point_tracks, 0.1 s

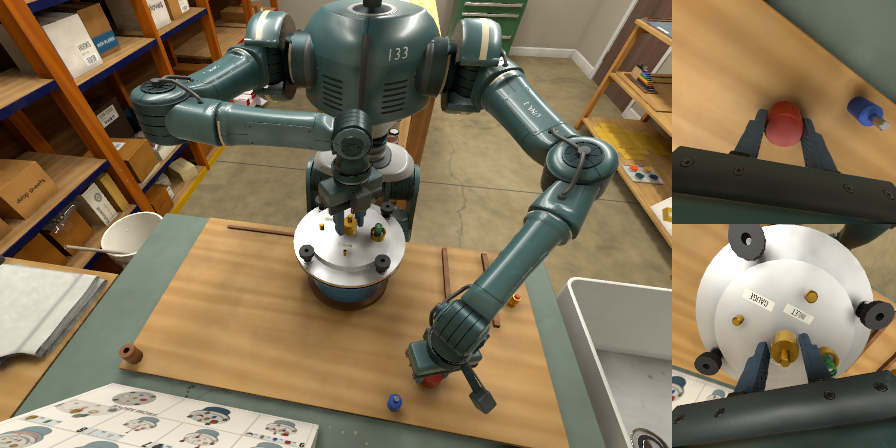R 28 1 644, 1 68 74, 86 -38 33, 36. L 183 288 603, 2 67 74, -98 14 -10, 40. Base. Camera 676, -1 -68 -74
0: (350.1, 177.7, 0.556)
1: (336.7, 228.5, 0.635)
2: (360.0, 218.2, 0.654)
10: (444.8, 349.1, 0.514)
11: (414.8, 375.6, 0.600)
12: (444.6, 369.7, 0.606)
base: (0.000, 0.000, 0.000)

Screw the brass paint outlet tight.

0: (350.1, 177.8, 0.556)
1: (341.3, 232.1, 0.629)
2: (355.5, 215.0, 0.660)
10: (444.7, 349.0, 0.514)
11: (416.0, 375.3, 0.600)
12: (443.3, 369.9, 0.606)
